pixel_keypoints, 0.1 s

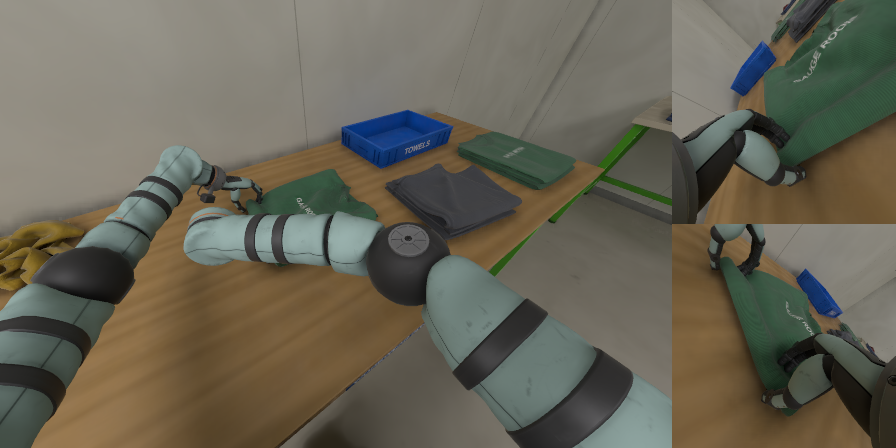R -147 65 542, 4 66 75, 48 -67 57, 39, tips 13 13 105, 18 65 105, 4 65 105. L -254 -58 669, 7 67 74, -72 54 -43, 39, tips 13 -13 105, 18 -65 105, 3 -65 105. Base. Head 0 28. Camera 443, 0 -72 -70

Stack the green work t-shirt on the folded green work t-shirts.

R424489504432551507445528499t500504500i499497500m500497500 L399419503408476505422464499t500497500i500503500m500502500 B500500500
